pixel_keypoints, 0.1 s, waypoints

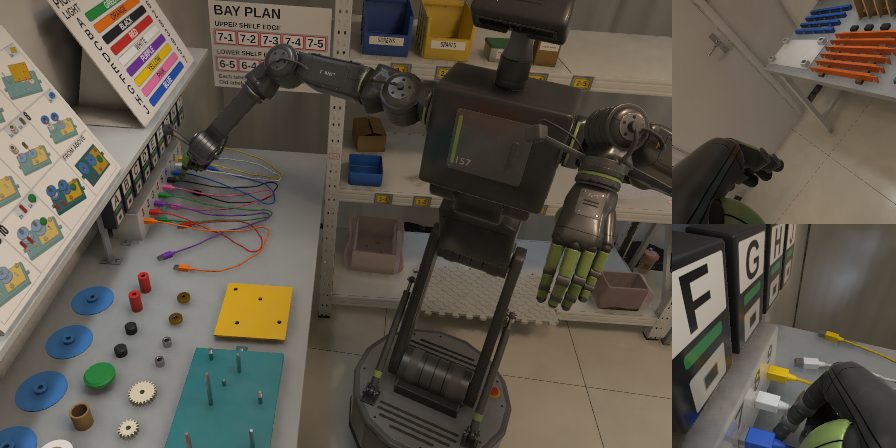R -449 -152 1575, -55 62 56, 10 -62 78, 2, tips 15 35 125, 15 59 126, 6 43 74, -10 40 66, -21 39 59. L 324 72 799, -6 80 60, 44 -52 73, 96, tips 15 12 123, 21 -106 124, 4 -106 125, -13 -107 122, -28 -104 102. Base. Camera 889, 6 -80 -60

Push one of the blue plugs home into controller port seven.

R364379500346424502348420498t501511496i502487495m500500499r500500499l500501499 L740472500719538500708606500 B500500500
